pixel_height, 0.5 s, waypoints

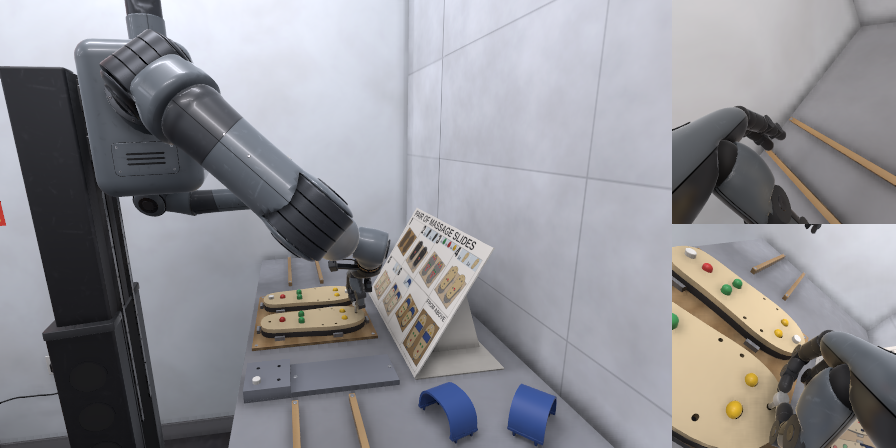R 41 425 886, 0 100 3, -13 -3 99, 3, tips 17 32 107, 25 57 109, 6 45 63, -13 42 57. L -154 321 1217, -1 100 0, -22 0 -98, 96, tips 16 13 122, 29 -106 123, 6 -107 125, -13 -40 67. Base. Camera 479, -1 23 97, 100 3 0

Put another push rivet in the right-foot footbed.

R357308041500500500497t501510496i499490494m500500500r500499500 L293234159t500500500i501499500m500500500r500500500 B500500500
